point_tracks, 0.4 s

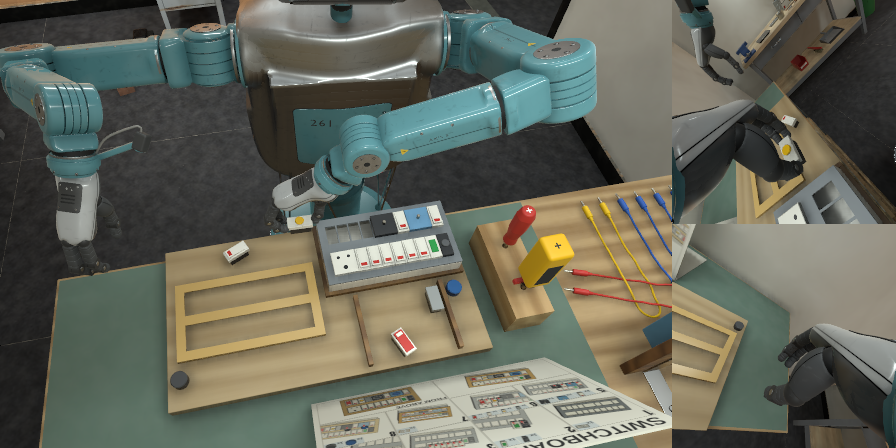R -357 38 747, 0 52 86, -16 84 -51, 44, tips 15 17 124, 21 76 126, 5 76 125. L -66 -7 851, 0 52 85, 99 -14 9, 39, tips 15 -19 124, 22 -73 125, 4 -74 125. Camera 854, 0 -52 -86
0: (69.8, 205.2, 0.645)
1: (114.6, 229.9, 0.764)
2: (97.9, 265.6, 0.731)
3: (0.015, 0.017, 0.124)
4: (0.021, 0.076, 0.126)
5: (0.005, 0.076, 0.125)
10: (292.9, 178.1, 0.748)
11: (314.5, 216.6, 0.853)
12: (281.2, 221.2, 0.848)
13: (0.015, -0.019, 0.124)
14: (0.022, -0.073, 0.125)
15: (0.004, -0.074, 0.125)

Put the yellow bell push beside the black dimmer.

0: (69.8, 204.9, 0.645)
1: (114.5, 229.6, 0.764)
2: (97.7, 265.4, 0.731)
4: (0.021, 0.076, 0.125)
10: (315.6, 175.9, 0.750)
11: (327.6, 209.3, 0.860)
12: (308.7, 223.6, 0.845)
13: (0.017, -0.039, 0.119)
14: (0.020, -0.060, 0.122)
15: (0.004, -0.067, 0.123)
